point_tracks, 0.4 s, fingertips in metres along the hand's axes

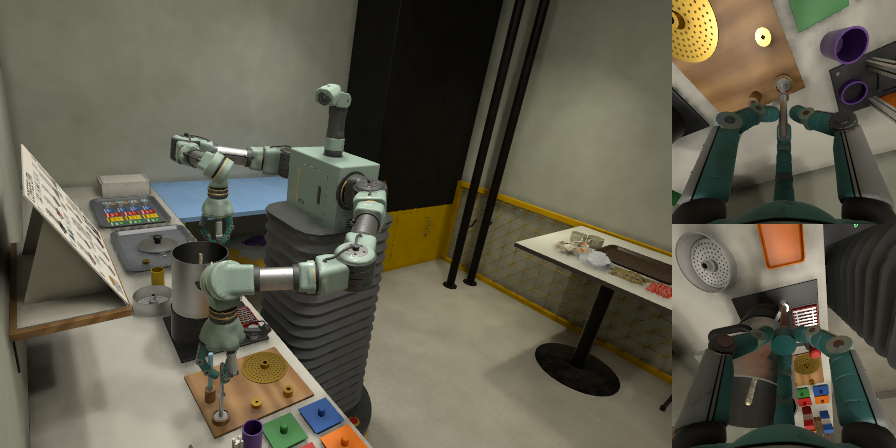R -373 56 1291, -12 93 35, 98 16 -11, 26, tips 0 -22 148, 17 10 148, -18 11 148. L -256 336 926, -12 93 35, 64 34 -68, 13, tips 0 16 144, 13 -7 144, -12 -7 144. Base. Camera 1573, 12 -93 -35
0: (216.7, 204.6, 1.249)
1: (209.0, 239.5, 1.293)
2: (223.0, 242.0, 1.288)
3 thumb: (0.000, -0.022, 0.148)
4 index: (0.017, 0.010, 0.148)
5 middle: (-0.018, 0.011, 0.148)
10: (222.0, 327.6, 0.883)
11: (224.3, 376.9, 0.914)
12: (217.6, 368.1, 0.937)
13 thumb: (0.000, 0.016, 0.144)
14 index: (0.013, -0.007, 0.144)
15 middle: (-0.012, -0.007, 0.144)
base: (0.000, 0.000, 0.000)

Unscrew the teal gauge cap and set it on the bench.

0: (216.6, 204.6, 1.249)
1: (211.5, 240.4, 1.290)
2: (220.5, 241.1, 1.292)
3 thumb: (0.000, -0.002, 0.137)
4 index: (-0.006, -0.004, 0.132)
5 middle: (0.006, -0.003, 0.133)
10: (222.0, 330.1, 0.886)
11: (225.4, 380.8, 0.913)
12: (216.4, 369.0, 0.943)
13 thumb: (0.000, 0.021, 0.146)
14 index: (0.017, -0.011, 0.146)
15 middle: (-0.018, -0.011, 0.147)
